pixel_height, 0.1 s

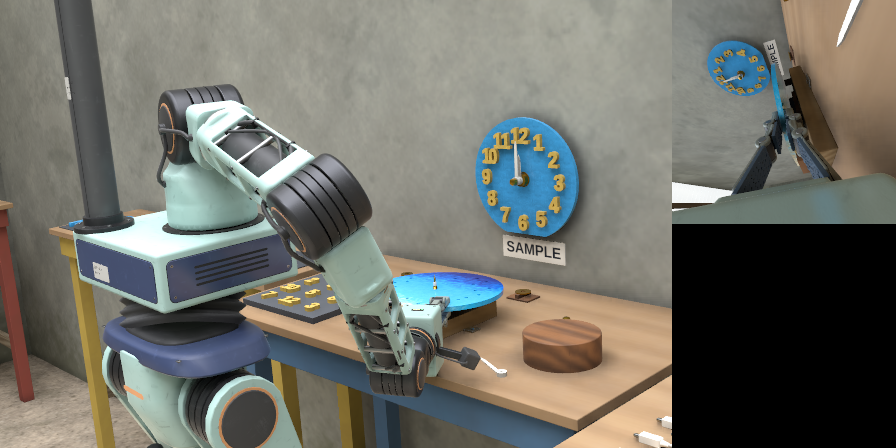R 137 474 1435, 32 1 95, 0 100 0, 8. Base. Camera 535, -2 21 98, 100 8 0

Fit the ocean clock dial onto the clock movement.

R440311055501500500492 B500500500
